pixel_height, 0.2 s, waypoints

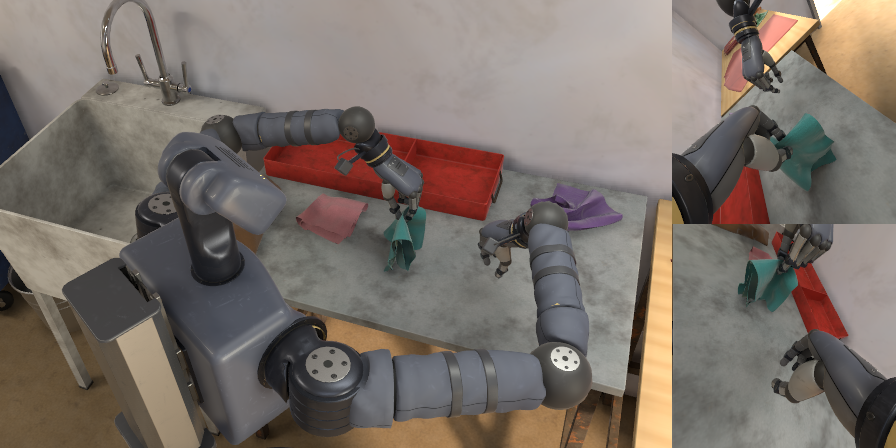R 256 1043 971, 0 100 -1, -44 1 90, 12, tips 15 28 124, 15 66 125, 7 44 74, -10 40 66, -21 39 60. L 79 999 1086, 0 100 0, -89 -1 45, 0, tips 15 -42 123, 16 -57 124, 7 -45 63, -10 -43 56, -22 -42 51. Base. Camera 1141, -4 68 73, 100 6 0

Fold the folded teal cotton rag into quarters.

R494267099500501500500t500499500i500499500m500500500r500500500l500499501 L403216142500501499500t502483493i503518492m500500500r500500500l500500500 B500500510
